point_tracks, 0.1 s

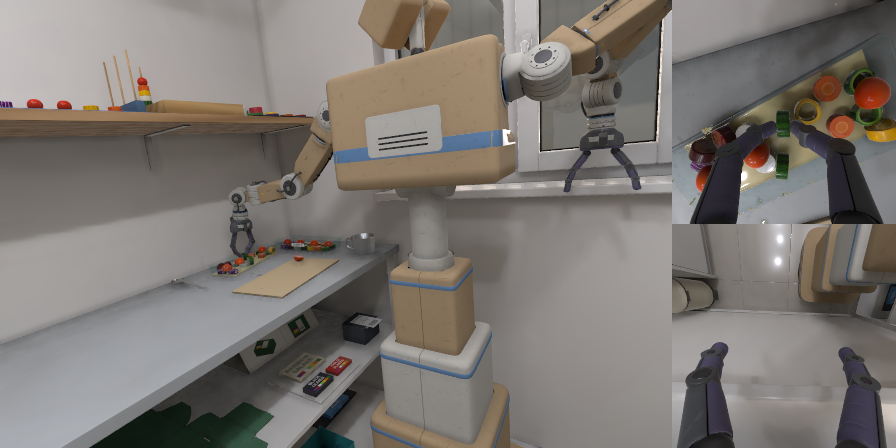R 700 -101 941, 11 98 18, -81 -1 59, 126, tips 0 -74 146, 0 74 147. L -378 118 1448, -1 95 30, 73 -20 65, 12, tips 0 14 146, 0 -15 147. Base. Camera 381, -12 -98 -18
0: (600.1, 138.6, 0.920)
1: (635.2, 183.4, 0.898)
2: (566.3, 186.2, 0.984)
3: (0.000, -0.074, 0.146)
4: (0.000, 0.074, 0.147)
10: (240.2, 223.9, 1.412)
11: (245.8, 251.0, 1.459)
12: (238.7, 252.9, 1.438)
13: (0.000, 0.014, 0.146)
14: (0.000, -0.015, 0.147)
base: (0.000, 0.000, 0.000)

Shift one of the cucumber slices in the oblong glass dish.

0: (600.1, 138.6, 0.919)
1: (635.2, 183.4, 0.898)
2: (566.3, 186.2, 0.984)
10: (240.7, 224.1, 1.408)
11: (246.0, 251.4, 1.452)
12: (241.2, 252.6, 1.441)
13: (0.000, 0.009, 0.145)
14: (0.000, -0.008, 0.145)
